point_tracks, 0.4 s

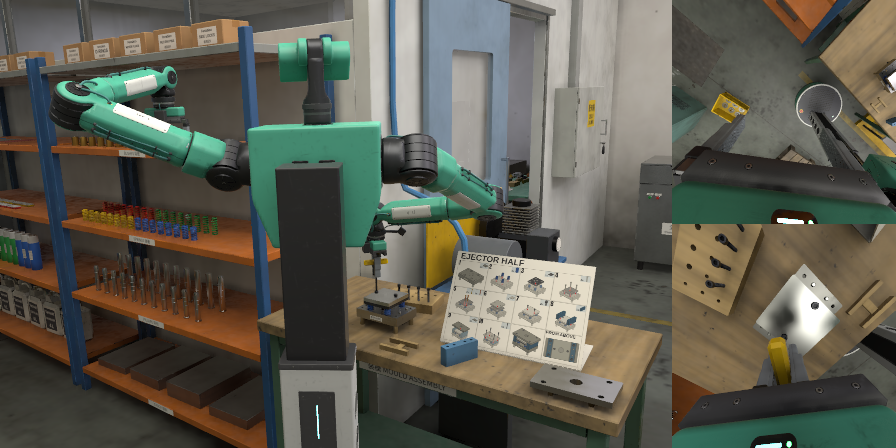R 139 168 1976, 4 98 21, 20 20 -96, 15. L -520 -237 1777, 4 98 21, 99 -2 -11, 110. Base. Camera 773, -4 -98 -22
0: (374.6, 238.0, 1.951)
1: (374.1, 270.3, 1.993)
2: (376.9, 273.3, 1.959)
10: (163.2, 106.8, 1.752)
11: (187.5, 145.7, 1.770)
12: (147.1, 147.0, 1.784)
base: (0.000, 0.000, 0.000)

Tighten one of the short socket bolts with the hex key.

0: (374.5, 236.3, 1.949)
1: (373.5, 269.6, 1.983)
2: (377.4, 270.7, 1.967)
10: (163.2, 106.8, 1.751)
11: (187.4, 145.7, 1.770)
12: (147.0, 146.9, 1.784)
